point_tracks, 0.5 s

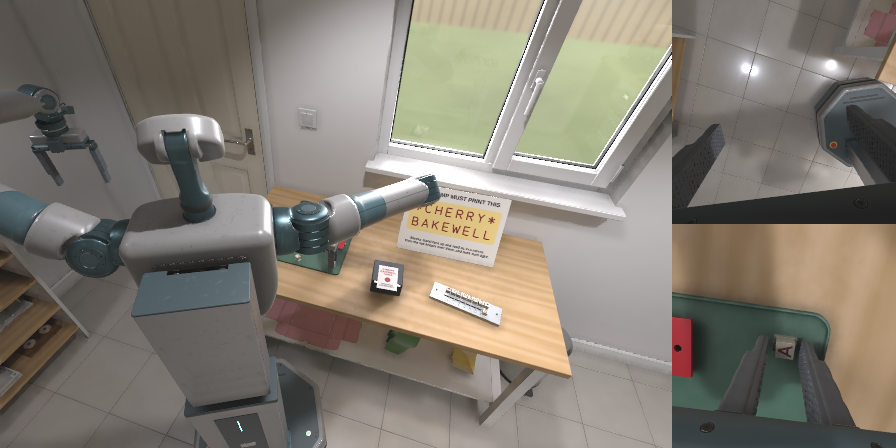R -15 160 1427, -4 74 68, -29 64 -71, 32. L -809 -143 1080, -4 74 67, 98 -9 16, 128. Base. Camera 1112, 4 -74 -67
0: (332.6, 240.9, 1.346)
1: (333.3, 256.4, 1.445)
2: (329.7, 265.2, 1.408)
10: (63.4, 144.8, 0.999)
11: (107.5, 176.7, 1.092)
12: (56.6, 180.0, 1.068)
base: (0.000, 0.000, 0.000)

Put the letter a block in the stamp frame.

0: (332.5, 238.6, 1.338)
1: (332.2, 257.0, 1.426)
2: (330.8, 260.4, 1.412)
10: (63.5, 144.8, 0.999)
11: (107.5, 176.7, 1.092)
12: (56.7, 180.0, 1.069)
